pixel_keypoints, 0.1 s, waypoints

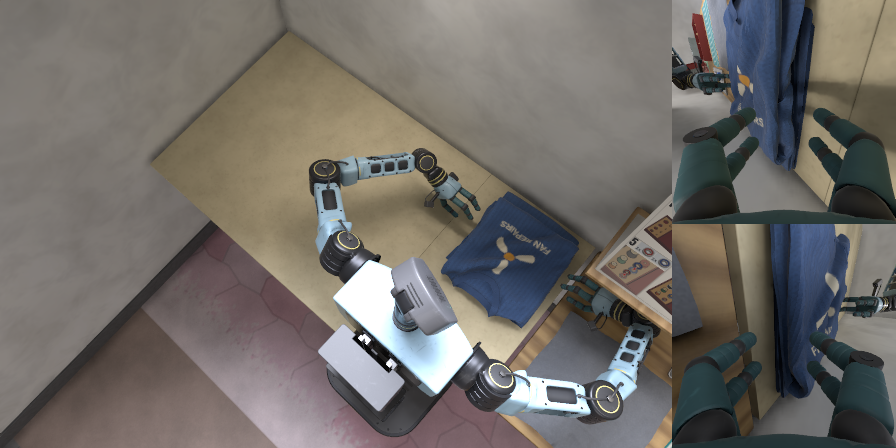R 700 193 1602, -58 -31 75, -49 -60 -63, 54, tips 19 -36 131, 19 35 131, -19 34 131, -19 -34 131. L 406 -42 1688, 66 67 34, -38 -10 92, 59, tips 19 38 131, 19 -37 131, -19 -37 131, -19 37 131. Base. Camera 1700, -9 -33 -94

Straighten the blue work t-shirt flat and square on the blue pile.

R774613504738598506733577502t500500501i500502500m500502500r500498500 L608434506622472508639475503t500501500i500499500m500498500r500502500 B500500500
